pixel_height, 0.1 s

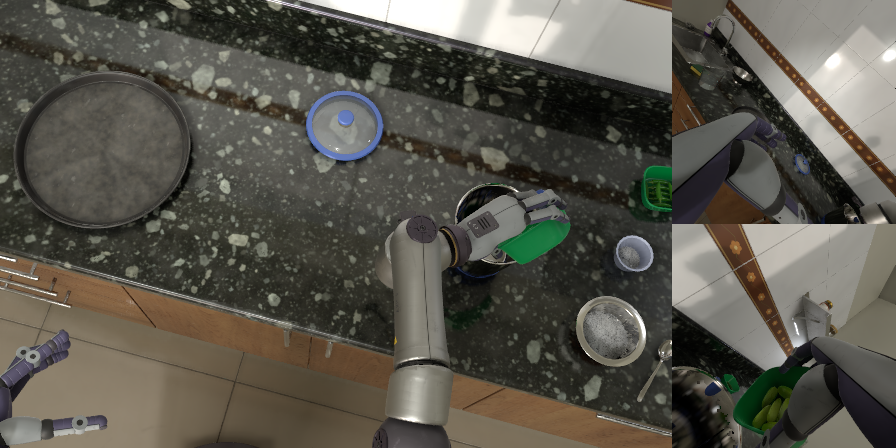R 372 1157 414, 69 72 7, 61 -63 48, 105, tips 17 -14 135, 27 96 139, 5 120 137, -17 111 134. L -280 998 136, 84 28 46, 52 -20 -83, 106, tips 17 12 136, 28 -115 137, 5 -116 138, -18 -116 134. Camera 1432, 5 94 34, 100 -5 0

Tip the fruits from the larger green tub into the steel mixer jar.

R518221273486500488484t498514503i500500500m500488501r501494501 L076381434500500500500
